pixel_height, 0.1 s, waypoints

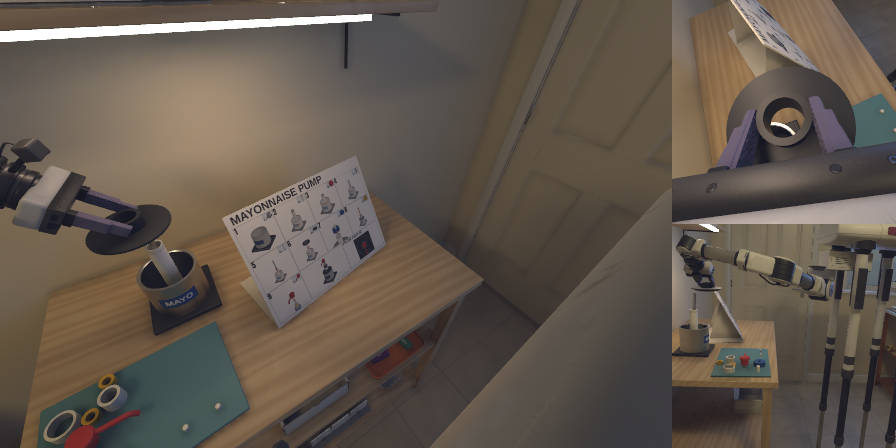R -377 314 381, 70 66 27, 37 -1 -93, 51. Base. Camera 638, 0 65 76, 100 0 0

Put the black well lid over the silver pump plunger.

R127207318501488500489 B500500500
